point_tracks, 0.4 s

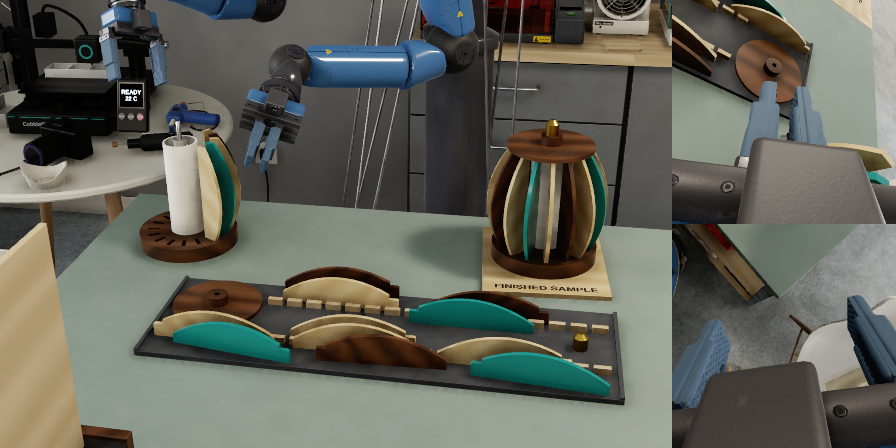R -367 -274 1787, 16 98 -10, -67 4 -74, 94. L -122 -102 1507, -20 75 -63, -95 -30 -6, 13. Base. Camera 1593, -2 -90 -43
0: (127.5, 13.0, 1.798)
1: (161.3, 77.6, 1.829)
2: (110.8, 72.8, 1.744)
10: (274.7, 105.9, 1.583)
11: (246.5, 154.3, 1.506)
12: (266.7, 160.7, 1.508)
base: (0.000, 0.000, 0.000)

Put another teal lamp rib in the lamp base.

0: (127.6, 12.8, 1.798)
1: (161.4, 77.4, 1.829)
2: (110.9, 72.6, 1.744)
10: (275.8, 110.8, 1.521)
11: (261.6, 172.4, 1.456)
12: (282.1, 177.3, 1.467)
